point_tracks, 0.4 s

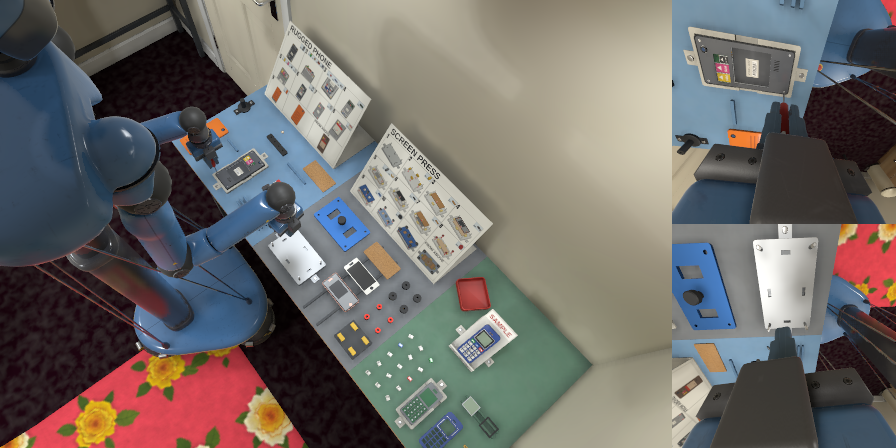R -141 21 1375, 0 41 91, -68 67 -30, 0. L -410 -207 1517, 0 40 92, -81 54 -24, 13. Base. Camera 1407, 0 -40 -92
0: (283.8, 213.0, 1.266)
1: (290.2, 227.8, 1.378)
2: (285.4, 232.3, 1.372)
10: (201.4, 139.8, 1.407)
11: (206.6, 162.8, 1.513)
12: (215.4, 157.7, 1.521)
base: (0.000, 0.000, 0.000)

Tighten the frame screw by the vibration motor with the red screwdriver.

0: (283.7, 213.0, 1.266)
1: (290.2, 227.8, 1.378)
2: (285.3, 232.3, 1.372)
10: (201.7, 139.2, 1.408)
11: (210.8, 162.5, 1.514)
12: (211.6, 157.2, 1.522)
